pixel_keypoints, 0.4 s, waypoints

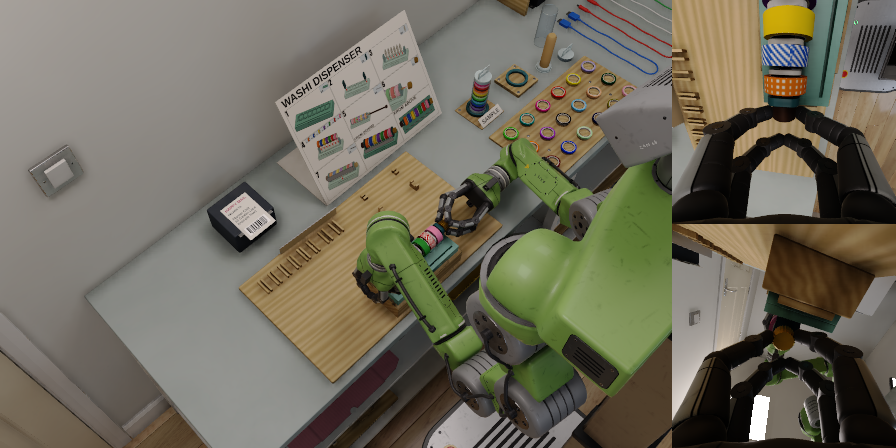R 251 -5 1588, -73 60 -34, 66 74 -11, 19, tips 19 -17 146, 18 18 146, -18 7 146, -18 -4 146. L 83 135 1520, -5 44 90, 68 67 -29, 21, tips 18 18 146, 18 -19 146, -18 -5 146, -18 6 146. Base. Camera 1462, -5 -53 -84

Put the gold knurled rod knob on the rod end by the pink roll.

R643451499604492499612503499t500511496i500482493m500483491r500516492 L543559500541598502534586499t500474486i500536480m500537474r500463474 B500500500
